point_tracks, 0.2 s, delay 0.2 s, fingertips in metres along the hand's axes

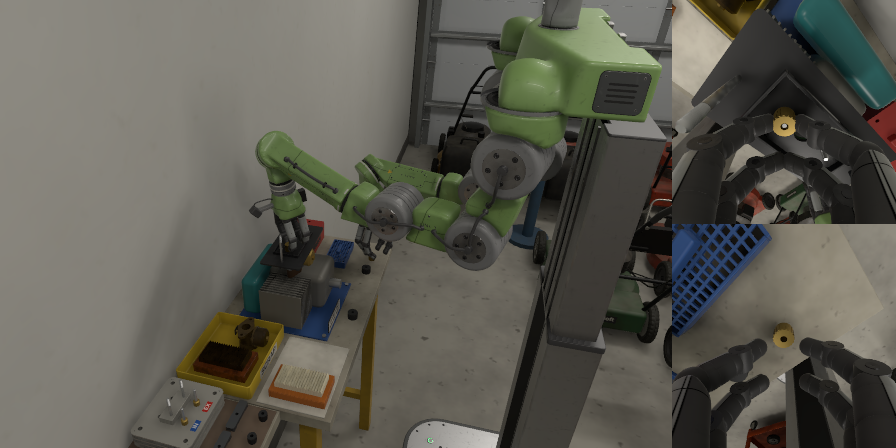R 119 80 1559, 8 92 39, 82 -29 49, 28, tips 19 -22 147, 18 22 147, -18 22 147, -18 -22 147. L -101 43 1286, 14 82 56, -45 -46 77, 13, tips 19 14 146, 18 -14 146, -18 -5 143, -18 6 143. Base. Camera 1771, 0 -86 -51
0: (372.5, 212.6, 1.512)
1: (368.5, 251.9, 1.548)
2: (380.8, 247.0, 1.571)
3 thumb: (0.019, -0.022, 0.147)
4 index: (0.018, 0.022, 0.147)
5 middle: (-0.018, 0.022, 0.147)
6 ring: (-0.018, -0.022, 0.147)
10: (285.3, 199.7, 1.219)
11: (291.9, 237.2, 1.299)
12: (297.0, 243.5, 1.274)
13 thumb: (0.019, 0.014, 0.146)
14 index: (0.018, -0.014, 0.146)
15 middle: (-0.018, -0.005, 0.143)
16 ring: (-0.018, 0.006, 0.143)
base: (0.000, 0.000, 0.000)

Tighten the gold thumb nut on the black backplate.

0: (372.4, 212.7, 1.512)
1: (368.3, 252.0, 1.547)
2: (380.8, 247.0, 1.571)
10: (284.8, 199.0, 1.218)
11: (293.8, 236.9, 1.297)
12: (295.5, 244.6, 1.267)
13 thumb: (0.018, 0.017, 0.146)
14 index: (0.018, -0.015, 0.146)
15 middle: (-0.018, -0.006, 0.143)
16 ring: (-0.018, 0.007, 0.143)
